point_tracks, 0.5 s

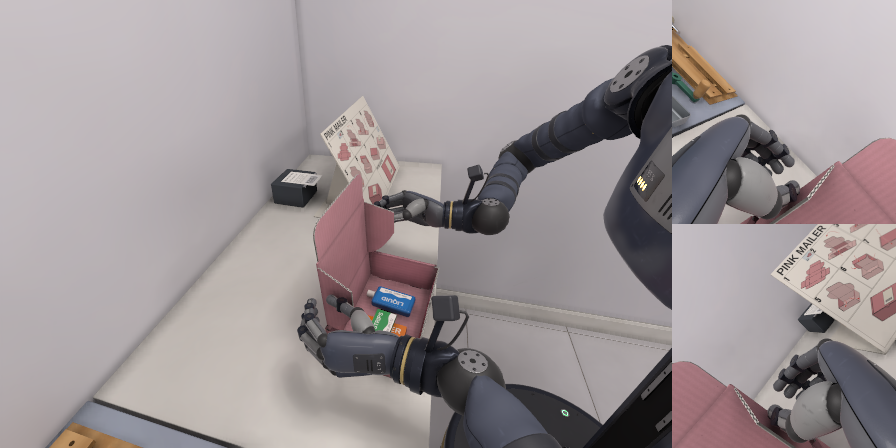R 93 -20 701, -94 31 -14, -30 -53 80, 15, tips 15 32 124, 21 62 126, 4 62 125, -13 63 122, -27 65 109. L -19 124 498, -40 -38 84, 91 -26 32, 15, tips 15 -32 124, 21 -62 125, 4 -63 125, -13 -63 122, -28 -65 109. Base. Camera 543, -4 -83 -56
0: (427.8, 197.0, 0.718)
1: (381.3, 217.8, 0.687)
2: (374.8, 209.6, 0.715)
3: (0.015, 0.032, 0.124)
4: (0.021, 0.062, 0.126)
5: (0.004, 0.062, 0.125)
6: (-0.013, 0.063, 0.122)
7: (-0.027, 0.065, 0.109)
10: (358.4, 360.9, 0.397)
11: (332.8, 299.9, 0.503)
12: (311.7, 307.8, 0.492)
13: (0.015, -0.032, 0.124)
14: (0.021, -0.062, 0.125)
15: (0.004, -0.063, 0.125)
16: (-0.013, -0.063, 0.122)
17: (-0.028, -0.065, 0.109)
base: (0.000, 0.000, 0.000)

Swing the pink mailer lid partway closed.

0: (410.1, 188.9, 0.750)
1: (387.4, 222.3, 0.670)
2: (357.8, 204.6, 0.733)
3: (0.016, -0.006, 0.122)
4: (0.021, 0.083, 0.126)
5: (0.004, 0.083, 0.125)
6: (-0.012, 0.083, 0.122)
7: (-0.027, 0.085, 0.109)
10: (314.0, 363.3, 0.397)
11: (344.7, 297.1, 0.505)
12: (284.8, 301.2, 0.503)
13: (0.018, 0.005, 0.122)
14: (0.021, -0.083, 0.125)
15: (0.004, -0.083, 0.125)
16: (-0.012, -0.083, 0.122)
17: (-0.028, -0.085, 0.109)
